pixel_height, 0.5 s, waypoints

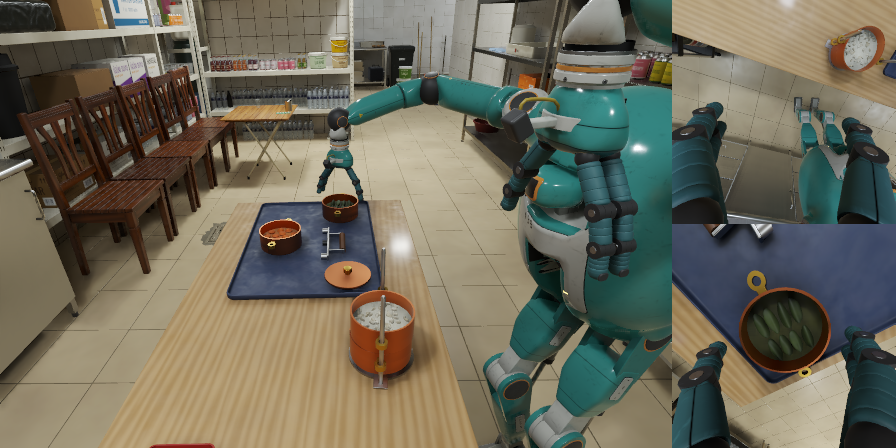R 0 502 1200, -1 100 0, -87 -1 50, 126, tips 0 -74 146, 12 74 147, -12 74 147. L 229 205 380, 0 100 0, -24 0 97, 126, tips 0 75 145, 12 -74 147, -12 -74 147. Base. Camera 593, -1 46 89, 100 3 0

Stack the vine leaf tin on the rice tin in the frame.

R339201055500500499500t500500500i500499500m500499500 L552225387500499500500 B500500500
